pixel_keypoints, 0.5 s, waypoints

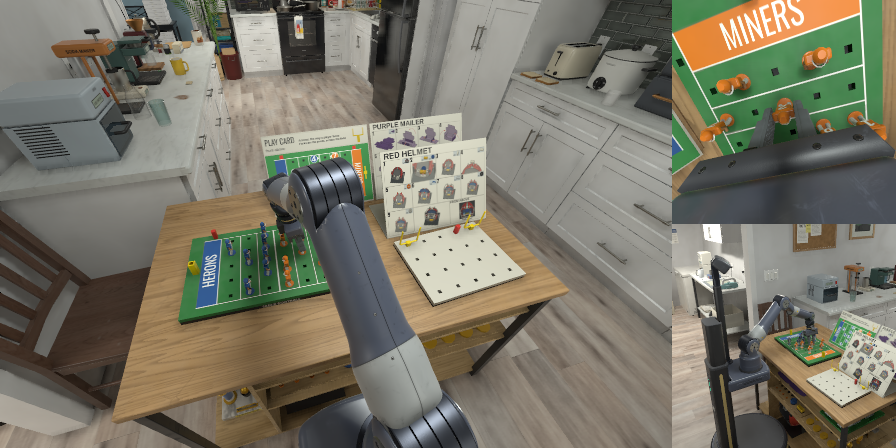R -111 62 879, 17 69 71, 24 67 -70, 29. Base. Head -14 44. Camera 726, 0 -72 -69

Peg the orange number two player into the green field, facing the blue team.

R454491507463519512467541500
